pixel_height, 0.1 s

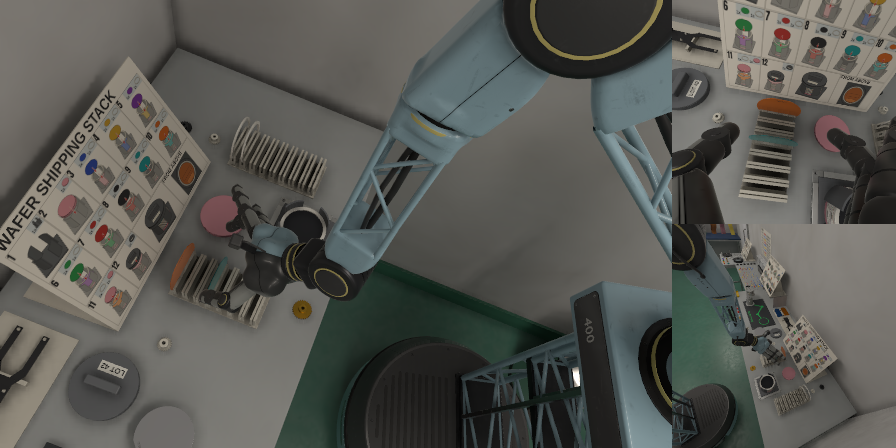R -44 851 330, -65 71 25, 23 -12 96, 112, tips 0 -69 176, 30 125 157, 0 66 178, -30 116 165. Camera 1008, 17 88 44, 98 -19 0

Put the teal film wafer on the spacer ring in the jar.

R219268121489512505501t500499500i500500500m500500500r500505495
